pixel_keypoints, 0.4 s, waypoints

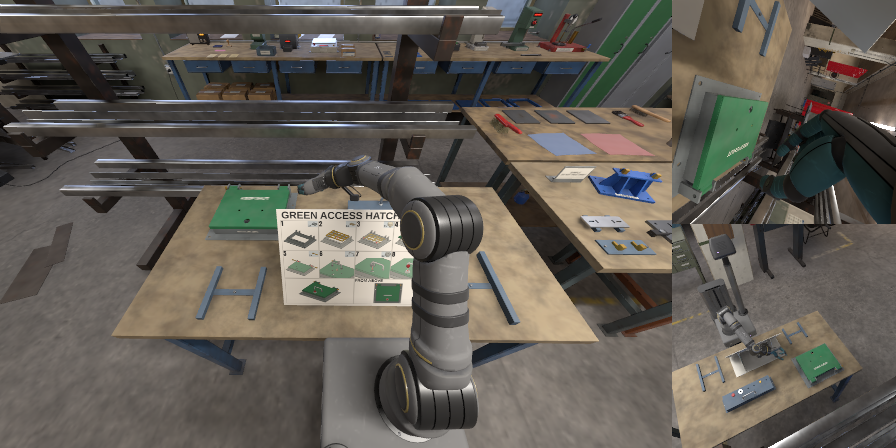R -96 -118 725, -41 -16 90, -87 38 -33, 16, tips 13 19 104, 13 60 106, 6 36 62. Base. Head 0 49. Camera 678, 0 -66 -75

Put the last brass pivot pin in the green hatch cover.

R482445500474442498465446502t500500500i500500500m500501500 B495385495 E499500
